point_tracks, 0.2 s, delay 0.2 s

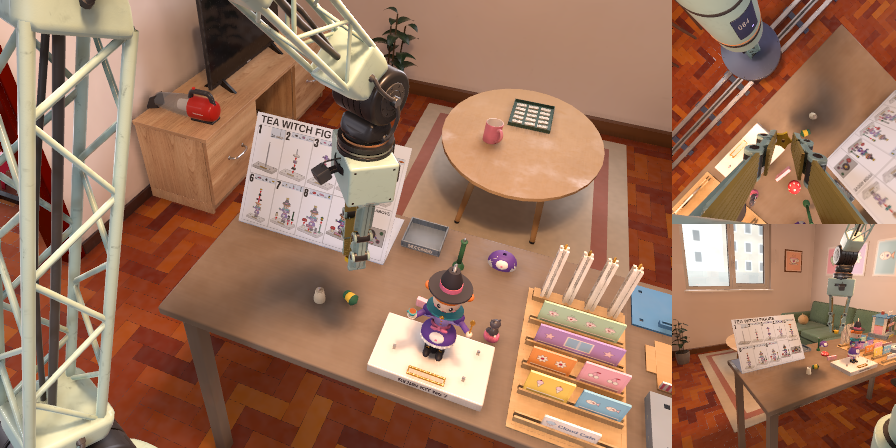R 35 53 992, -5 74 67, -24 -66 71, 29. Camera 956, 3 -75 -66
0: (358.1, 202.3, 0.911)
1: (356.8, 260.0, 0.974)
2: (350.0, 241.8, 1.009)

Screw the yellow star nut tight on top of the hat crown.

0: (413.2, 197.5, 0.870)
1: (409.0, 257.2, 0.934)
2: (400.4, 240.8, 0.965)
